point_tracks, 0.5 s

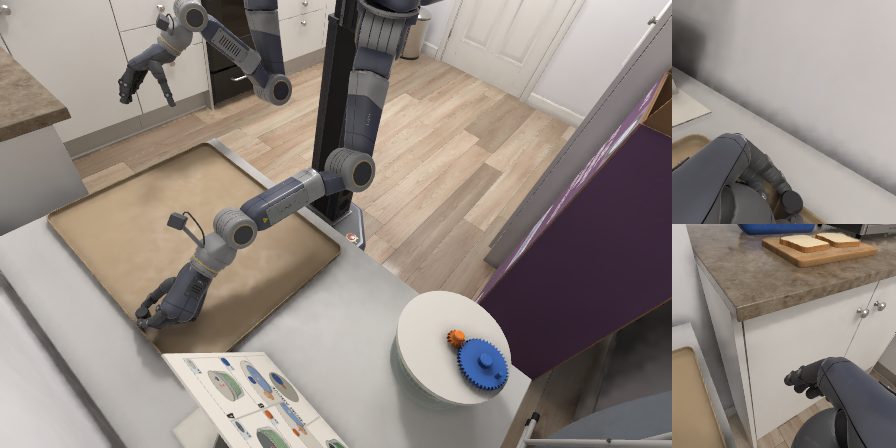R -477 -314 933, -7 94 32, -100 -6 -4, 96, tips 15 -12 123, 21 106 124, 4 106 125, -13 107 122, -28 104 102. L -366 172 703, -85 41 33, -12 -77 63, 9, tips 15 -29 124, 15 -62 125, 7 -44 68, -9 -40 59, -21 -39 54. Base. Camera 726, 14 -64 -75
0: (142.3, 47.5, 0.894)
1: (170.2, 101.1, 0.935)
2: (123.6, 97.7, 0.930)
3: (0.015, -0.012, 0.123)
4: (0.021, 0.106, 0.124)
5: (0.004, 0.106, 0.125)
6: (-0.013, 0.107, 0.122)
7: (-0.028, 0.104, 0.102)
10: (188.8, 290.8, 0.663)
11: (145.3, 305.8, 0.712)
12: (142.2, 319.6, 0.694)
13: (0.015, -0.029, 0.124)
14: (0.015, -0.062, 0.125)
15: (0.007, -0.044, 0.068)
16: (-0.009, -0.040, 0.059)
17: (-0.021, -0.039, 0.054)
base: (0.000, 0.000, 0.000)

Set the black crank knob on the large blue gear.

0: (142.4, 47.5, 0.894)
1: (170.2, 101.1, 0.935)
2: (123.6, 97.7, 0.930)
10: (192.0, 280.2, 0.636)
11: (146.2, 299.6, 0.681)
12: (144.3, 309.4, 0.669)
13: (0.016, -0.046, 0.119)
14: (0.018, -0.045, 0.119)
15: (0.007, -0.044, 0.063)
16: (-0.010, -0.041, 0.057)
17: (-0.021, -0.040, 0.052)
